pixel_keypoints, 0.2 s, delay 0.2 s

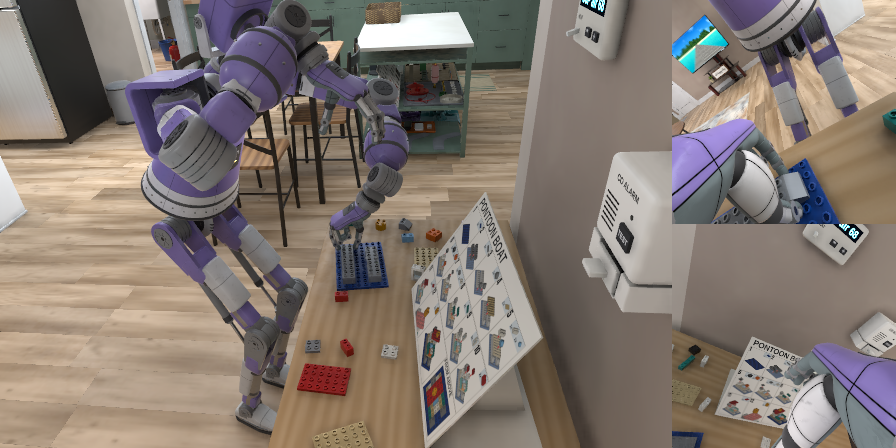R 29 -180 941, 7 85 52, 92 15 -37, 96, tips 15 -12 123, 21 106 124, 4 106 125, -13 107 122. L 28 58 1309, 7 86 51, 100 -7 -1, 19, tips 16 -23 125, 16 -69 125, 7 -45 63, -10 -43 56. Base. Camera 761, -7 -85 -52

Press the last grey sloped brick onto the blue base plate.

R510267500 L507473500518530500501531500t500505500i499494500m500502509r500503508 B500500500
